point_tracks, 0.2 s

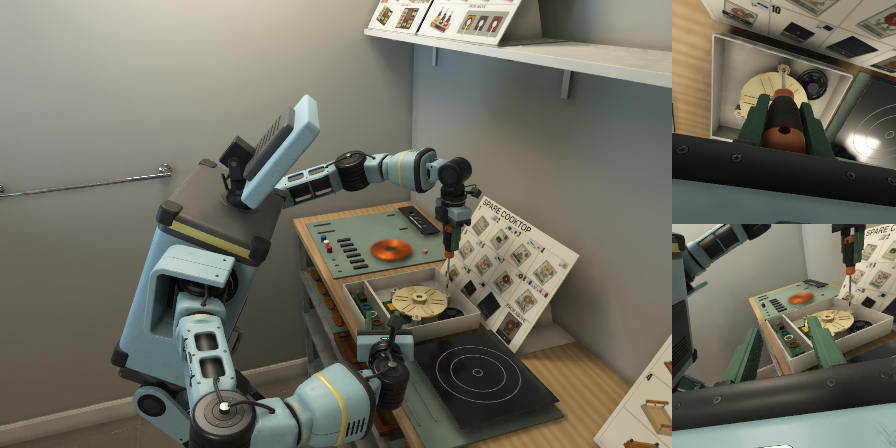R 103 206 1103, 4 -41 91, 100 -3 -6, 50. L 322 54 1407, 4 91 42, 33 38 -86, 33. Base. Camera 855, -4 -91 -42
0: (384.5, 351.8, 0.994)
1: (366.0, 317.0, 1.106)
2: (398.1, 316.5, 1.101)
10: (452.2, 202.6, 1.357)
11: (454.8, 246.2, 1.385)
12: (445.0, 238.4, 1.430)
base: (0.000, 0.000, 0.000)

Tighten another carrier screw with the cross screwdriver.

0: (384.5, 351.6, 0.994)
1: (365.9, 316.9, 1.105)
2: (398.0, 316.4, 1.101)
10: (452.2, 202.5, 1.358)
11: (451.7, 243.7, 1.399)
12: (447.9, 240.7, 1.416)
